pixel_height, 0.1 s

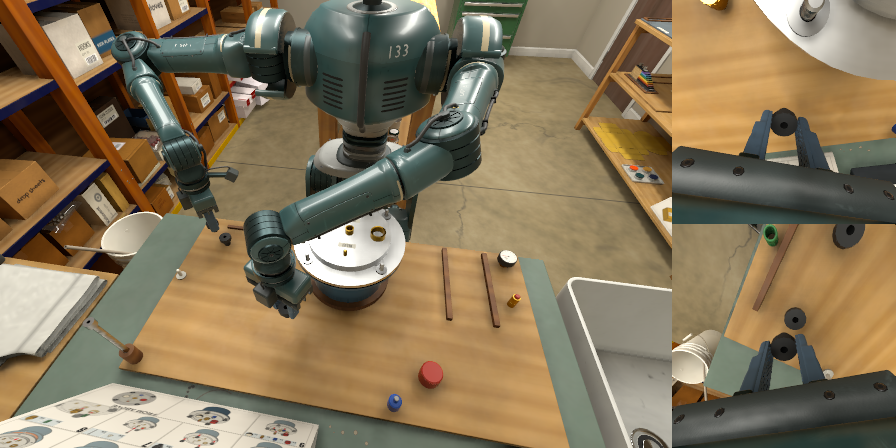R -324 586 546, -1 100 0, 53 0 -85, 28. L -103 555 291, 0 100 -1, 85 -1 -52, 29. Base. Camera 676, -1 74 68, 100 1 0

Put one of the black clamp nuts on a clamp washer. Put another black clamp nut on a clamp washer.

R218222109500482500496 L283291171500486500495
